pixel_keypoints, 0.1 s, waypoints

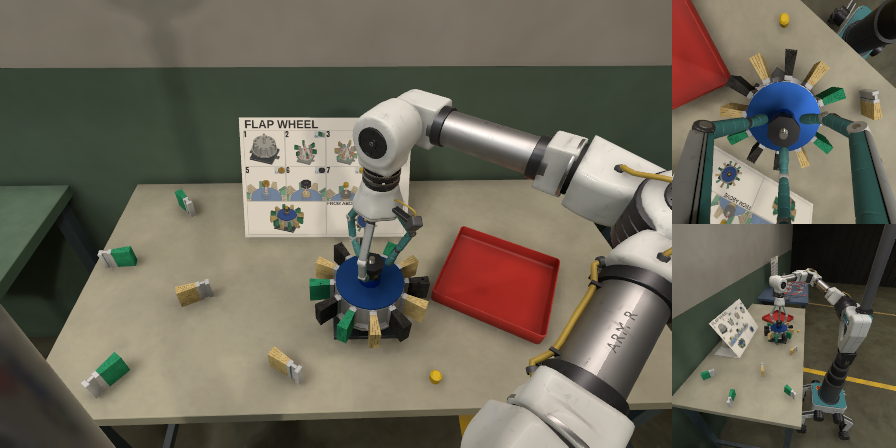R 69 77 780, -1 72 70, -99 9 -11, 55, tips 0 -34 199, 29 17 199, -29 17 199. Base. Camera 752, 1 -72 -69

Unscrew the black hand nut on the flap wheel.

R539491501551564484518550517t500500500i500500500m500500500
